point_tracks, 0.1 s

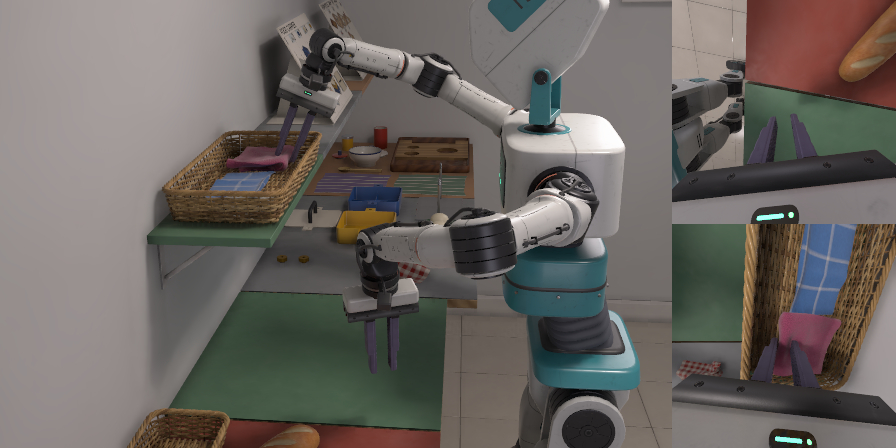R -111 -160 1953, -35 86 36, -92 -38 0, 24. L 87 259 1615, 5 87 48, -98 14 -14, 26. Base. Camera 892, -2 -95 -33
0: (304.0, 103.3, 1.910)
1: (294.9, 155.7, 1.953)
2: (276.7, 148.2, 1.953)
10: (379.9, 309.0, 1.557)
11: (369.6, 364.3, 1.612)
12: (393.5, 360.3, 1.618)
base: (0.000, 0.000, 0.000)

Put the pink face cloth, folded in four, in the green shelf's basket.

0: (306.5, 97.0, 1.904)
1: (297.4, 149.7, 1.948)
2: (279.0, 142.2, 1.948)
10: (379.9, 309.1, 1.557)
11: (369.6, 364.4, 1.612)
12: (393.5, 360.5, 1.618)
